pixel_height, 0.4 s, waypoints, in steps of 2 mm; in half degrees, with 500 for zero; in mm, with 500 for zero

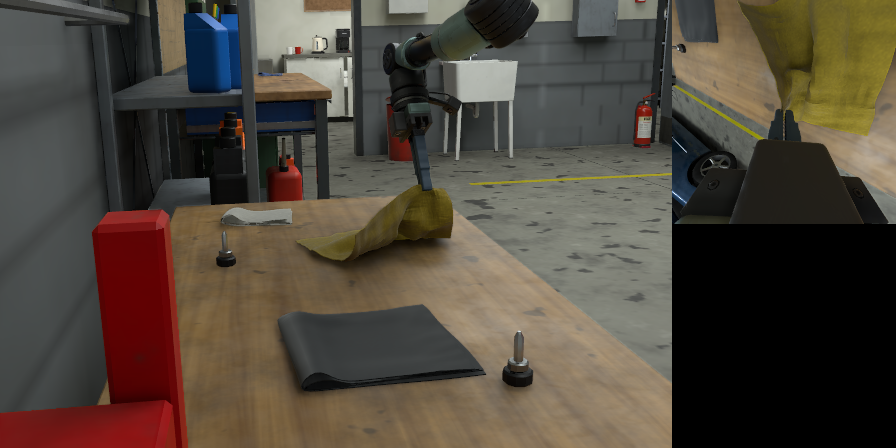R 146 250 1260, 11 86 -51, -19 52 84, 2. Camera 1104, -1 24 97, 100 3 0

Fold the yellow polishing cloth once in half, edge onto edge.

R421196414500490500502
